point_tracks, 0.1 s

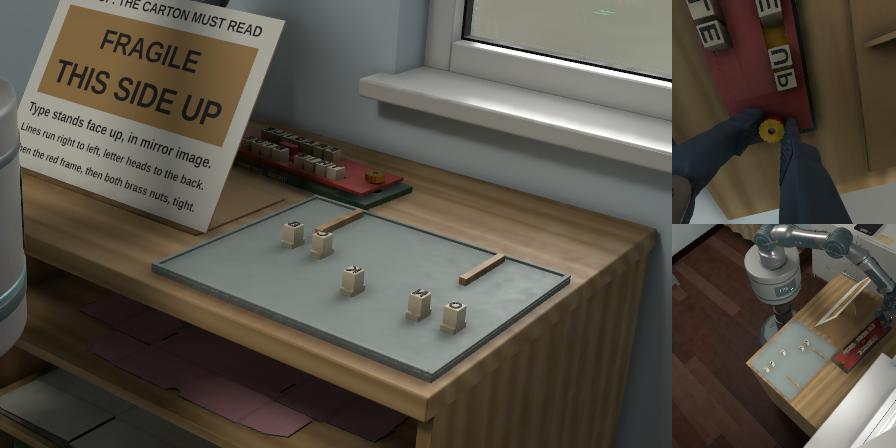R -218 -170 1821, -6 93 36, -94 7 -33, 29. Base. Camera 576, 6 -93 -37
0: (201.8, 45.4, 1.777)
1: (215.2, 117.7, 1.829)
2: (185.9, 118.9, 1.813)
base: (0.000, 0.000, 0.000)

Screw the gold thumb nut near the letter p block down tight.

0: (201.8, 44.4, 1.783)
1: (212.4, 118.0, 1.825)
2: (189.3, 115.7, 1.830)
